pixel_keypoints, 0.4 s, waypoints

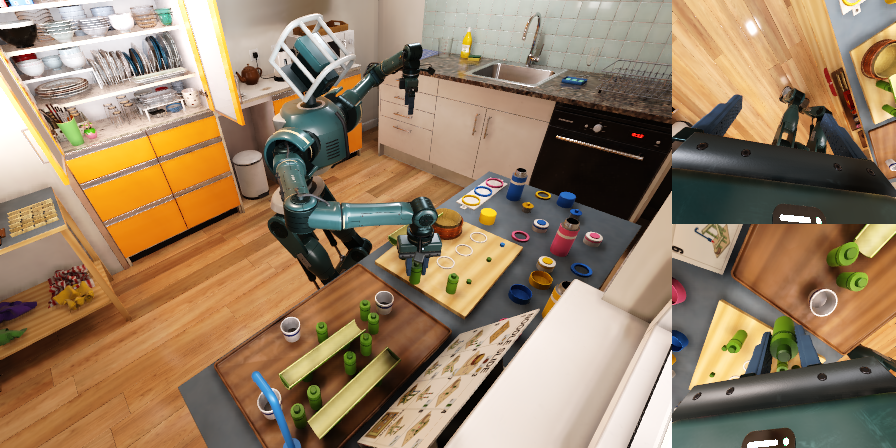R 229 133 966, 7 78 62, -100 6 3, 31. L 308 -496 1422, 7 79 61, -5 62 -79, 110. Base. Camera 896, -6 -78 -62

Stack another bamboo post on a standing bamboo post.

R625499537625544536611546534 L573279500 B500500500
